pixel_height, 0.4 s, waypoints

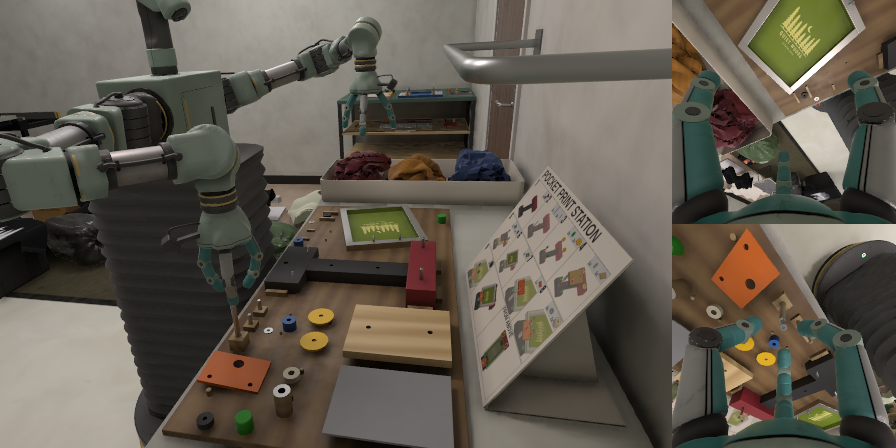R -202 382 648, 0 100 1, -19 -1 98, 43, tips 0 -36 147, 23 13 147, -23 13 147. L 77 220 1237, 0 100 0, -20 0 -98, 142, tips 0 82 147, 71 -41 147, -71 -41 147. Base. Camera 521, -2 39 92, 100 6 0

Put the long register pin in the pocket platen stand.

R230291131500499500475t500514497i487493495m513493495 L366125300500500500500 B500500500
